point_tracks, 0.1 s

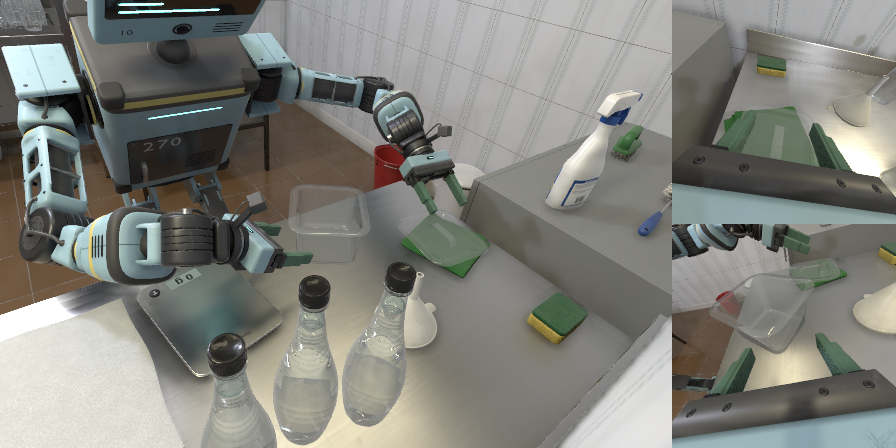R -86 36 718, 60 6 80, 68 50 -54, 85. L 243 -44 854, 38 87 -32, -88 23 -42, 75. Camera 566, 9 -79 -61
0: (236.0, 241.5, 0.622)
1: (271.5, 228.1, 0.746)
2: (306.5, 258.4, 0.689)
10: (421.3, 158.2, 0.893)
11: (429.0, 207.3, 0.834)
12: (462.0, 198.5, 0.874)

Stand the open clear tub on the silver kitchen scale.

0: (233.7, 219.6, 0.604)
1: (278.3, 215.0, 0.723)
2: (305.9, 247.6, 0.661)
10: (420.6, 140.5, 0.882)
11: (424.4, 192.1, 0.833)
12: (459.3, 183.5, 0.875)
